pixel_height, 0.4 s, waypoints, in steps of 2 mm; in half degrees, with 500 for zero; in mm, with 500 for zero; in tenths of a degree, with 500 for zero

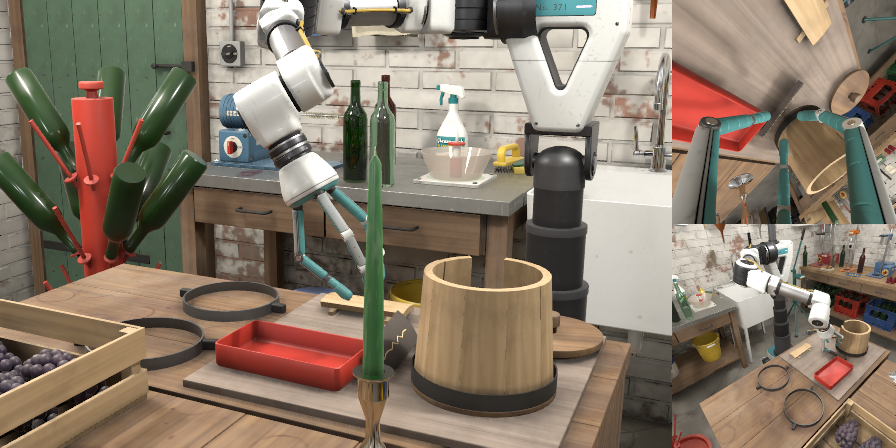R 40 349 1106, 49 85 -18, 83 -52 -21, 47, tips 0 -30 200, 26 15 200, -26 15 200. Base. Camera 1270, 0 23 97, 100 0 0

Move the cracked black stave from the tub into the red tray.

R391331425505508499501t500500500i500500500m500500500 B500500500
